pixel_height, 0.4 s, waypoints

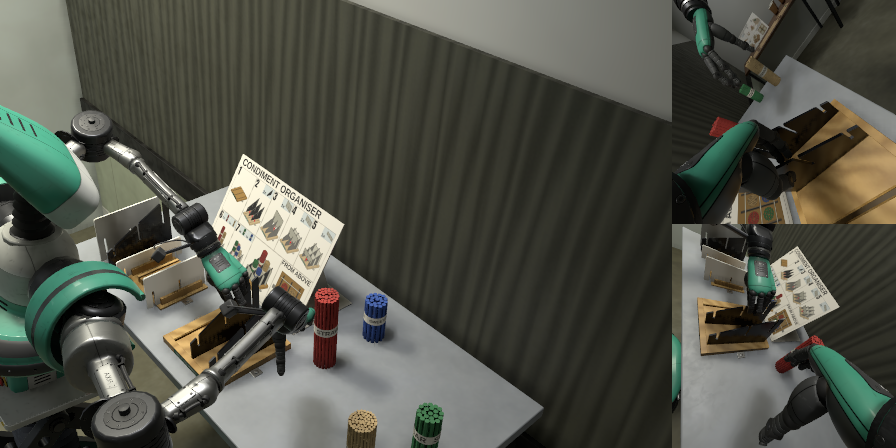R -62 988 1009, 0 100 1, 7 -1 100, 96, tips 15 -12 123, 21 106 124, 4 106 125, -13 107 122, -28 104 102. L -197 1078 1231, 20 97 11, -62 4 78, 18, tips 14 -29 124, 22 -62 125, 5 -62 125, -9 -40 60, -21 -38 56. Base. Camera 1194, 2 56 82, 100 -4 0

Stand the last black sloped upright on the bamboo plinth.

R284346206500500500500t500500500r500500500 L222278176500500501508t501502500i502495500m502495500r499500503l500500503 B500500500
